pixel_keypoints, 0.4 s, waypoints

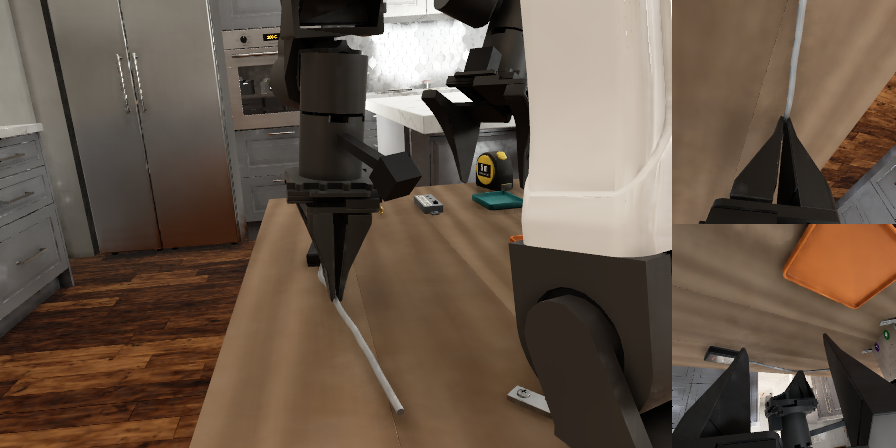R 185 -56 586, -29 96 -6, 67 16 -73, 75. L 0 54 437, -4 96 28, -98 2 -20, 4. Camera 207, -7 -96 -27

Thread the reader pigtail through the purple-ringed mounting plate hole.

R683283500 L545382540527584527545580535
